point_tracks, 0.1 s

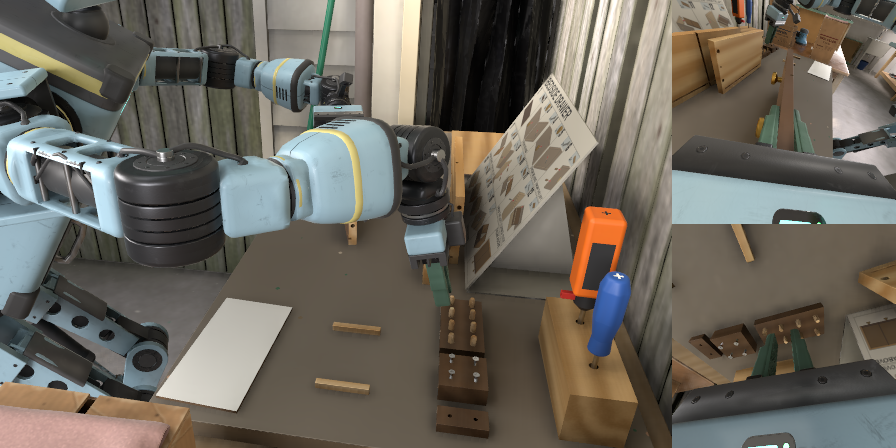R 149 94 796, 26 88 41, 22 -46 86, 20. L 12 -172 1225, 7 68 -73, -100 4 -7, 15. Base. Camera 551, 0 -89 -46
0: (425.1, 214.3, 0.747)
1: (440.6, 298.4, 0.779)
2: (442.3, 282.3, 0.813)
10: (336.4, 112.9, 1.313)
11: (332.6, 143.4, 1.224)
12: (348.8, 142.9, 1.227)
base: (0.000, 0.000, 0.000)

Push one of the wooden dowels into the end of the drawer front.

0: (425.3, 214.4, 0.748)
1: (440.8, 298.5, 0.779)
2: (442.4, 282.4, 0.814)
10: (334.9, 112.9, 1.313)
11: (333.7, 143.6, 1.225)
12: (343.1, 143.4, 1.226)
base: (0.005, -0.008, 0.009)
